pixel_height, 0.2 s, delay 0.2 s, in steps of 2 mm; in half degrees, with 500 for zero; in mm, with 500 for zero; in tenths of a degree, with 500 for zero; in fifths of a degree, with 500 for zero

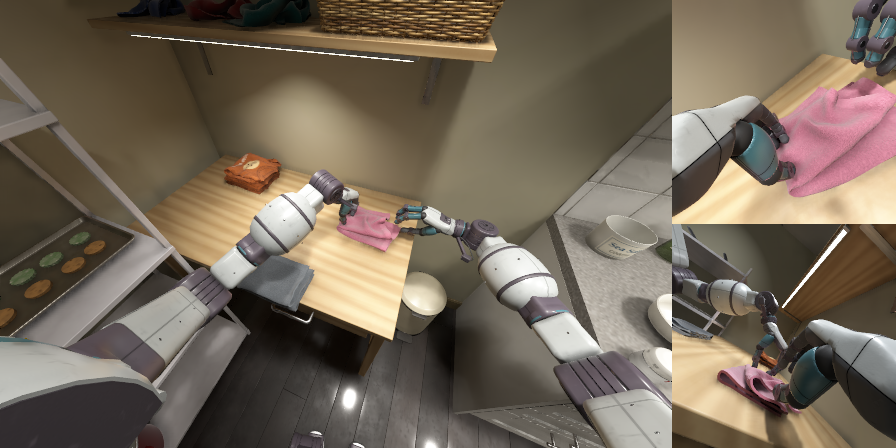R 247 619 553, -74 59 32, -54 -81 24, 31, tips 22 33 153, 30 84 154, 6 86 154. L 46 651 629, 0 100 1, -50 0 -87, 36, tips 21 -30 154, 30 -87 155, 6 -86 154. Base. Head 12 48. Camera 1507, 0 74 67, 100 0 0

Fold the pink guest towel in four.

R399228442501500502503t500497500i500503500m500500500 L346215427500500500497t500498500i500502499m500501500 B500500500
